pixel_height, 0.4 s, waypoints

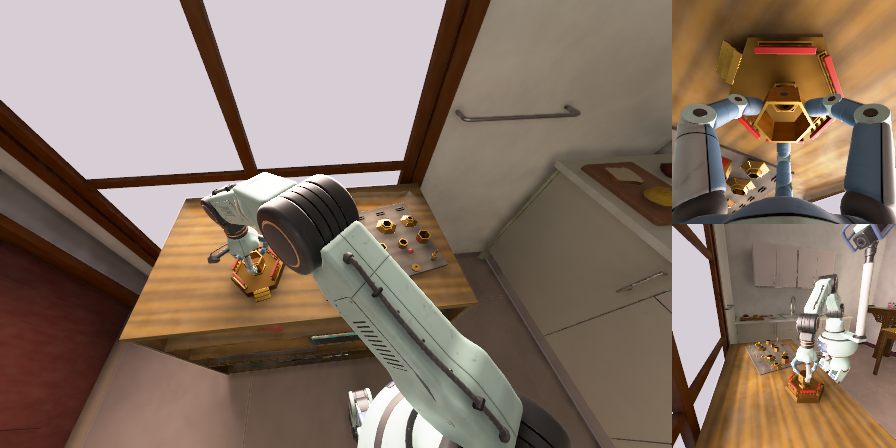R -270 638 380, 1 100 -2, -33 2 94, 50, tips 0 -33 140, 29 17 136, -29 16 136. Base. Head -6 50. Camera 715, 0 77 64, 100 0 0

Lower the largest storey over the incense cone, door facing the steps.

R254262061499500500485t500509497i491494496m508494497
